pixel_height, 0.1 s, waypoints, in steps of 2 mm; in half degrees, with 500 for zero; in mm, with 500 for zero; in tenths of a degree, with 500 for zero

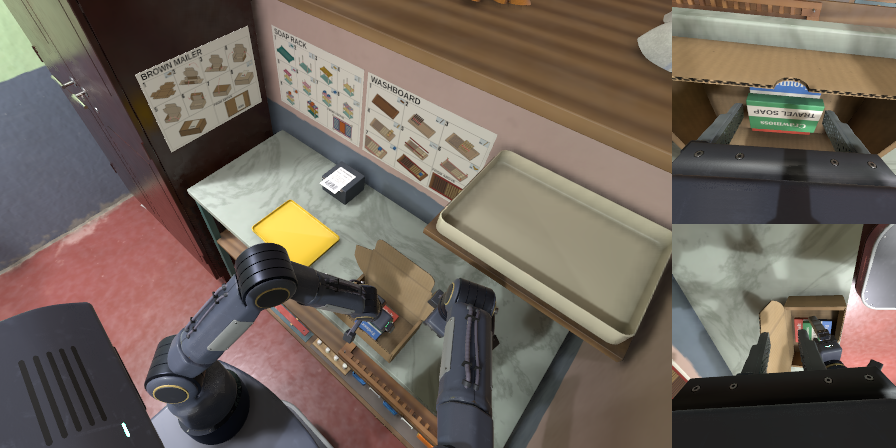R 242 819 352, 1 96 29, -69 22 -69, 34. L 117 1014 431, 23 94 24, -73 0 69, 99. Base. Camera 1845, 0 80 60, 100 0 0

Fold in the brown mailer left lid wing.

R438314513500502500500 L376308441501500499500 B500500500
